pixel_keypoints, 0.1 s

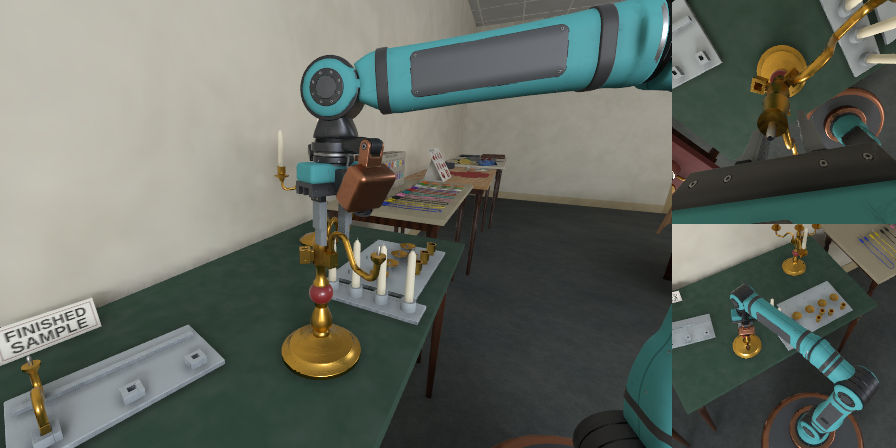R -6 19 514, -2 96 27, 80 -15 58, 36. Base. Camera 411, 1 -96 -28

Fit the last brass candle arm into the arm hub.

R488370464471486478503482456 B500500500
